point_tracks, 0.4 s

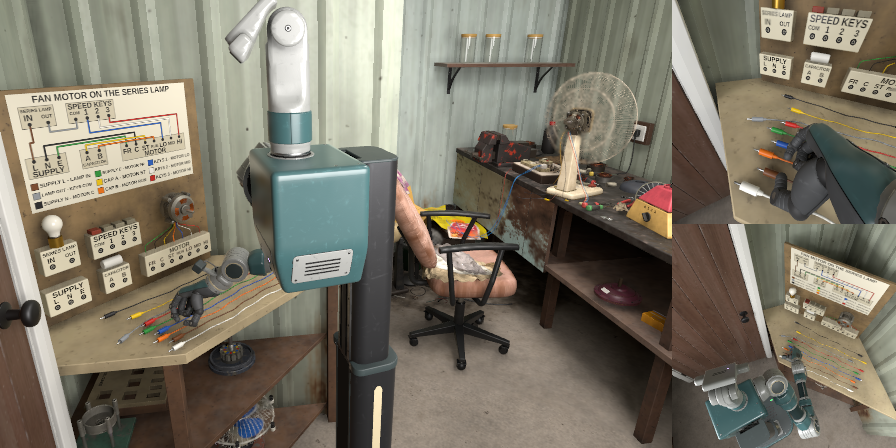R -403 264 1244, -29 95 -8, -82 -21 54, 10, tips 18 29 106, 18 65 108, 6 44 74, -10 40 66, -21 39 60. Base. Camera 1520, 0 -94 -35
0: (194.8, 279.8, 1.253)
1: (183.9, 326.0, 1.236)
2: (176.6, 322.4, 1.252)
3: (0.018, 0.029, 0.106)
4: (0.018, 0.065, 0.108)
5: (0.006, 0.044, 0.074)
6: (-0.010, 0.040, 0.066)
7: (-0.021, 0.039, 0.060)
base: (0.000, 0.000, 0.000)

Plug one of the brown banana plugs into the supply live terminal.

0: (192.7, 293.9, 1.256)
1: (181.6, 340.1, 1.238)
2: (174.4, 336.2, 1.255)
3: (0.018, 0.028, 0.106)
4: (0.018, 0.064, 0.108)
5: (0.006, 0.043, 0.073)
